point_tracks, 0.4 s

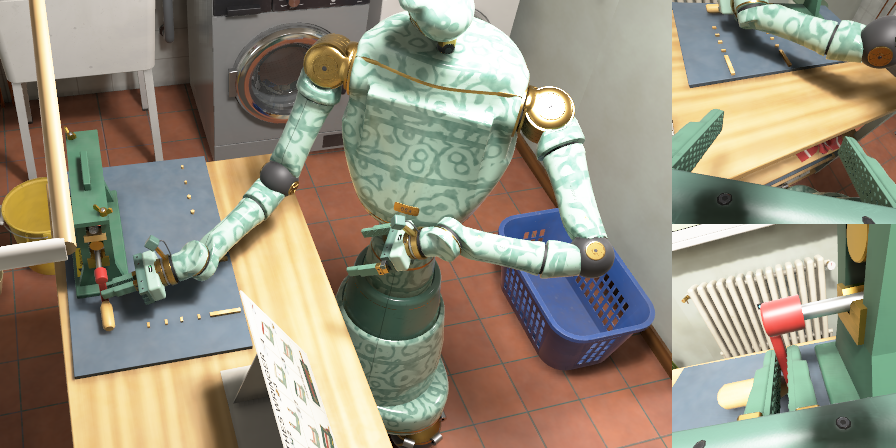R -504 146 1840, -95 31 -7, -28 -71 64, 8. L 54 60 1836, -86 14 49, 28 -68 68, 110. Base. Camera 1532, 9 -69 -71
0: (158.7, 272.3, 1.849)
1: (106.8, 294.4, 1.831)
2: (105.4, 284.5, 1.849)
10: (409.0, 243.7, 1.777)
11: (367.3, 230.3, 1.881)
12: (351.7, 271.7, 1.792)
base: (0.000, 0.000, 0.000)

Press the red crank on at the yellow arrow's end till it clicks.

0: (159.0, 272.2, 1.851)
1: (106.7, 292.1, 1.837)
2: (105.9, 285.0, 1.850)
10: (409.0, 243.0, 1.778)
11: (367.4, 229.8, 1.881)
12: (351.8, 271.0, 1.793)
base: (0.000, 0.000, -0.002)
